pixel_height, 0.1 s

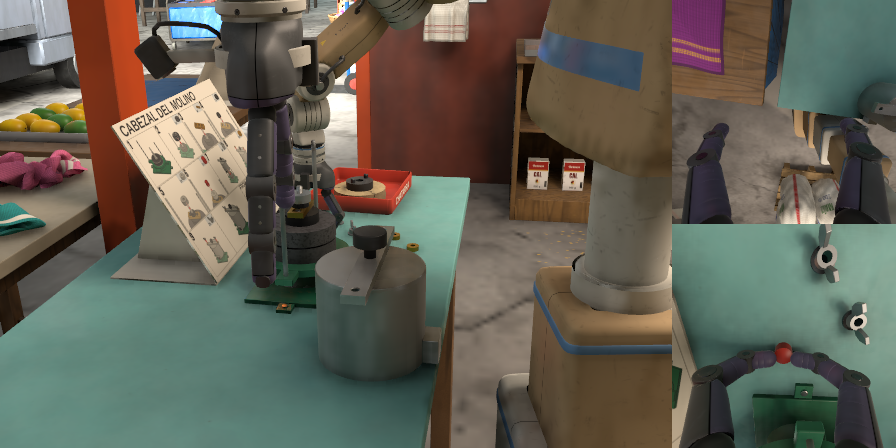R -61 514 1285, 0 100 0, 98 0 -21, 14, tips 0 -16 129, 0 14 130. L -51 193 509, 0 100 0, 3 0 100, 126, tips 0 75 146, 0 -74 147. Base. Camera 522, -1 36 93, 100 3 0

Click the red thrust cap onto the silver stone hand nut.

R311232015500500500486t500509495i500486493 L274223329 B500500500
